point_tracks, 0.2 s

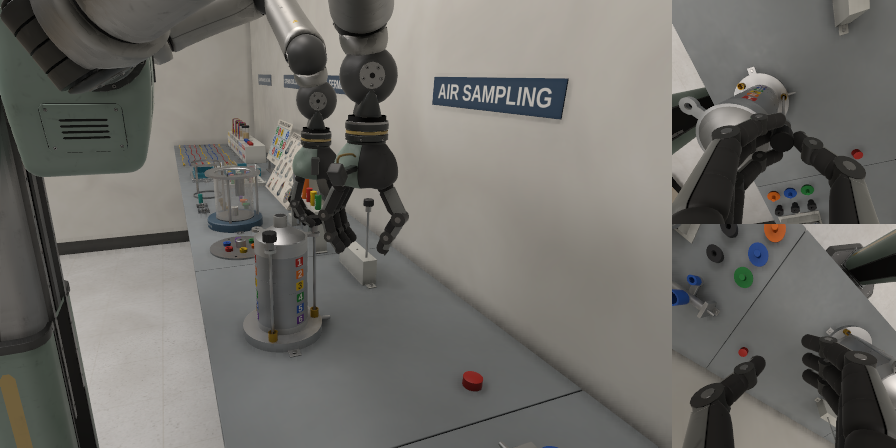R 41 24 653, -1 95 32, -91 -14 39, 42, tips 0 -31 145, 23 29 147, 0 29 147, -23 28 146. L -42 -14 901, -2 95 32, 100 2 1, 21, tips 0 18 144, 23 -7 144, 0 -21 147, -23 -7 143. Base. Camera 527, 2 -95 -32
0: (364.9, 159.4, 0.615)
1: (382.2, 242.3, 0.641)
2: (343.6, 235.9, 0.665)
3: (0.000, -0.031, 0.145)
4: (0.023, 0.029, 0.147)
5: (0.000, 0.029, 0.147)
6: (-0.023, 0.028, 0.146)
10: (315.0, 158.5, 0.862)
11: (324.5, 216.5, 0.901)
12: (304.4, 216.1, 0.901)
13: (0.000, 0.018, 0.144)
14: (0.023, -0.007, 0.144)
15: (0.000, -0.021, 0.147)
16: (-0.023, -0.007, 0.143)
base: (0.000, 0.000, 0.000)

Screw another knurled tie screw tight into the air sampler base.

0: (364.7, 159.3, 0.614)
1: (382.2, 242.4, 0.641)
2: (343.3, 235.9, 0.665)
6: (-0.023, 0.029, 0.146)
10: (314.1, 158.5, 0.861)
11: (319.3, 217.4, 0.894)
12: (308.3, 215.3, 0.906)
13: (0.000, 0.005, 0.139)
14: (0.023, -0.008, 0.144)
15: (0.000, -0.006, 0.142)
16: (-0.023, -0.008, 0.144)
